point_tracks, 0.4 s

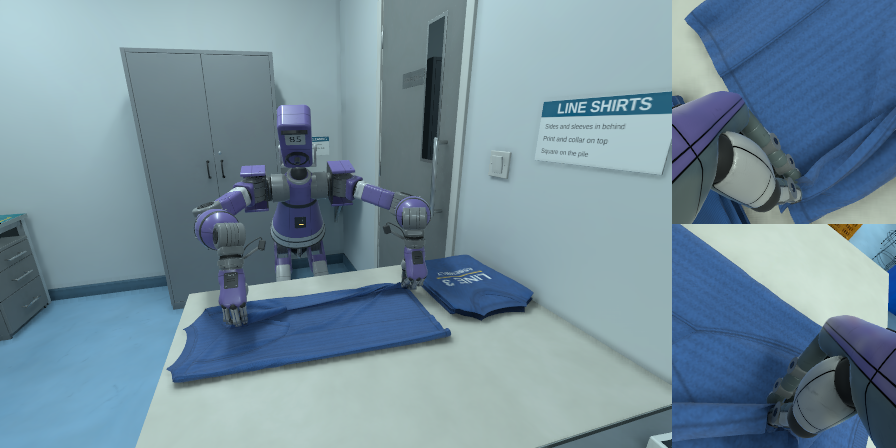R -246 249 838, -2 87 49, 19 48 -85, 0, tips 15 37 125, 22 51 126, 6 50 125, -13 47 122. L 225 192 1037, -8 67 74, -18 -74 65, 0, tips 15 -37 125, 22 -50 126, 6 -51 126, -13 -47 122. Base. Camera 1334, -2 -95 -30
0: (235.2, 282.3, 0.779)
1: (241.5, 315.2, 0.846)
2: (241.1, 320.8, 0.829)
3: (0.015, 0.037, 0.125)
4: (0.022, 0.051, 0.126)
5: (0.006, 0.050, 0.125)
6: (-0.013, 0.047, 0.122)
10: (414.0, 260.6, 0.948)
11: (403.3, 279.6, 1.043)
12: (405.3, 284.8, 1.030)
13: (0.015, -0.037, 0.125)
14: (0.022, -0.050, 0.126)
15: (0.006, -0.051, 0.126)
16: (-0.013, -0.047, 0.122)
base: (0.000, 0.000, 0.000)

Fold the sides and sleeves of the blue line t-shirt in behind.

0: (235.9, 289.3, 0.774)
1: (242.1, 321.9, 0.841)
2: (241.7, 327.7, 0.824)
3: (0.021, 0.077, 0.103)
4: (0.018, 0.027, 0.113)
5: (0.005, 0.039, 0.118)
10: (414.6, 262.2, 0.946)
11: (403.6, 280.4, 1.043)
12: (405.6, 285.9, 1.030)
13: (0.020, -0.079, 0.103)
14: (0.018, -0.026, 0.112)
15: (0.005, -0.038, 0.119)
